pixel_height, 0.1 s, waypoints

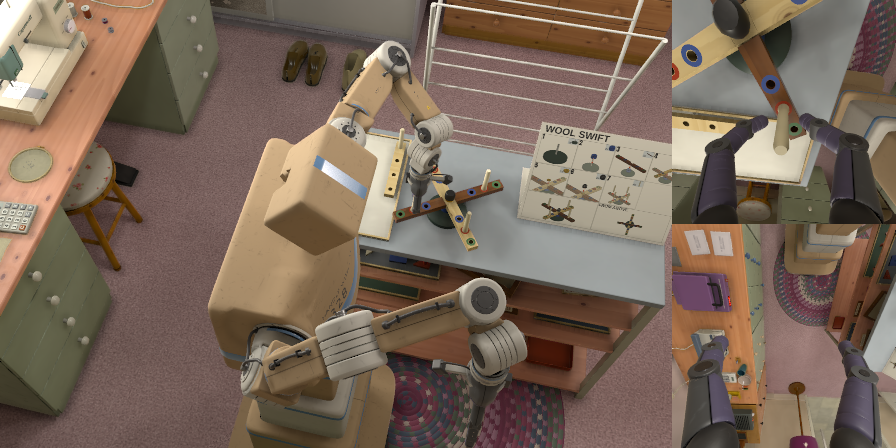R 246 1238 416, 3 100 -1, 23 0 97, 126, tips 0 -74 146, 0 74 147. L 222 1681 1138, -1 100 3, -7 3 -100, 36, tips 0 26 145, 0 -26 146. Base. Camera 1793, 0 84 54, 100 0 0

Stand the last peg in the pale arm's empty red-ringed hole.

R474398555500500499500t500500500i500500500 L414201112500500501501t500499501i500501500 B501500500
